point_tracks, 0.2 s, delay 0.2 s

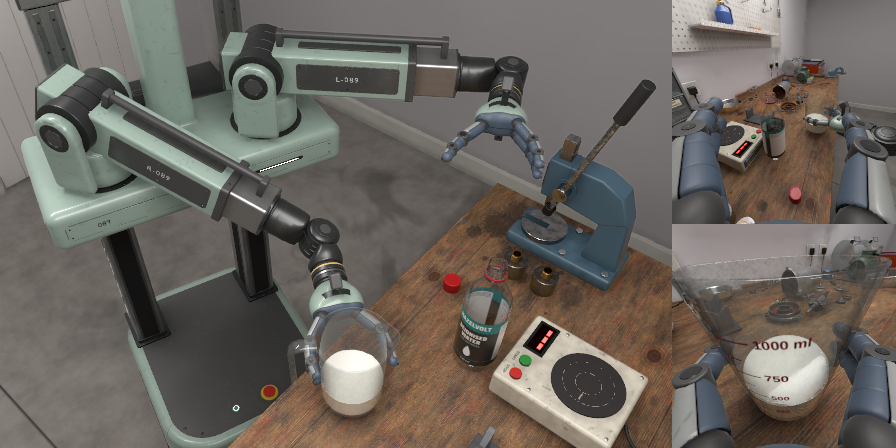R 26 224 1006, 23 80 -55, -97 16 -18, 107, tips 0 -65 146, 12 60 147, -12 59 147. L 262 -106 1059, -29 72 -63, -95 -16 26, 126, tips 0 75 145, 12 -74 147, -12 -74 147. Camera 954, 0 -71 -70
0: (334.0, 298.4, 1.072)
1: (389.8, 356.0, 1.017)
2: (312.5, 372.0, 0.995)
3: (0.000, -0.065, 0.146)
4: (0.012, 0.060, 0.147)
5: (-0.012, 0.059, 0.147)
10: (500.6, 115.2, 1.135)
11: (448.1, 153.7, 1.078)
12: (537.1, 165.1, 1.041)
13: (0.000, 0.075, 0.145)
14: (0.012, -0.074, 0.147)
15: (-0.012, -0.074, 0.147)

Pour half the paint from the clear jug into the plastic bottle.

0: (346.2, 265.9, 1.024)
1: (402.2, 326.7, 0.981)
2: (334.6, 337.9, 0.941)
3: (0.000, -0.027, 0.146)
4: (0.012, 0.030, 0.147)
5: (-0.012, 0.027, 0.147)
10: (500.5, 115.0, 1.135)
11: (448.0, 153.5, 1.078)
12: (537.0, 164.9, 1.041)
